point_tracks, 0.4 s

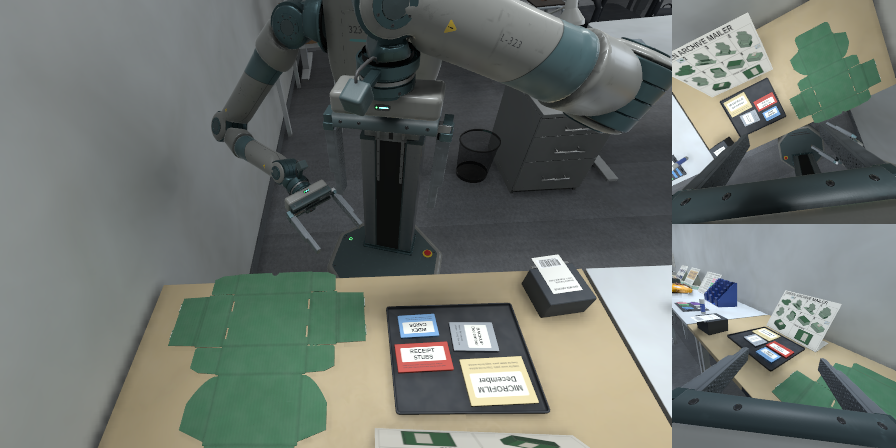R 5 30 901, 59 72 -36, -80 47 -37, 128. L 75 -51 513, 9 66 74, -95 -17 27, 128. Base. Camera 883, -9 -66 -74
0: (311.4, 203.0, 0.944)
1: (358.2, 221.4, 0.929)
2: (314.1, 248.1, 0.874)
10: (385.3, 119.7, 0.424)
11: (338.0, 182.9, 0.533)
12: (433.8, 196.8, 0.493)
base: (0.000, 0.000, 0.000)

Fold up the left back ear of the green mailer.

0: (311.7, 202.8, 0.944)
1: (358.4, 221.2, 0.929)
2: (314.3, 247.9, 0.874)
10: (386.0, 119.1, 0.424)
11: (338.5, 182.5, 0.533)
12: (434.3, 196.4, 0.493)
base: (0.063, -0.028, 0.030)
